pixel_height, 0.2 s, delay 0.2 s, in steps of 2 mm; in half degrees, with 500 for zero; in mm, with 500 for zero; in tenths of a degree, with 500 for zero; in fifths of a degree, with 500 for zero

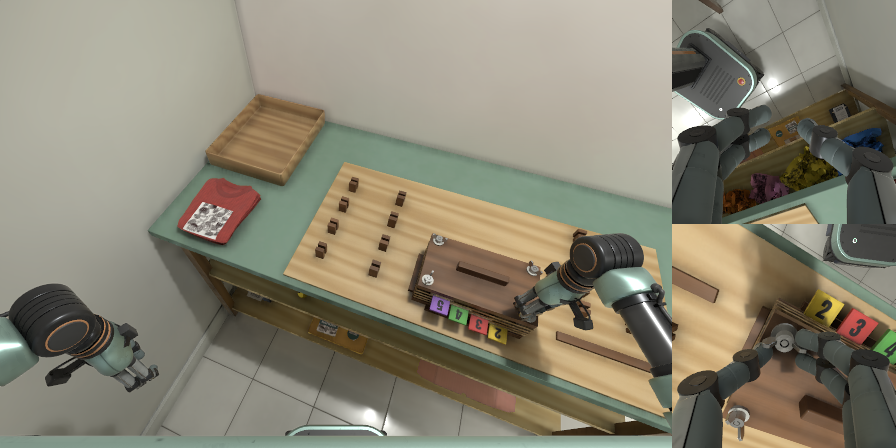R 432 698 269, 0 100 0, -99 0 -16, 19, tips 0 -19 146, 12 18 147, -12 18 147. L -362 653 148, 0 100 0, -61 0 79, 23, tips 0 21 146, 12 -19 147, -12 -20 147. Base. Head 0 54. Camera 1641, 0 81 58, 100 0 0

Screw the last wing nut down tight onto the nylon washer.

R533308472500532500499t500500499i500500500m500500500 L140362494500500500501t500500500i500500500m500500500 B500500500
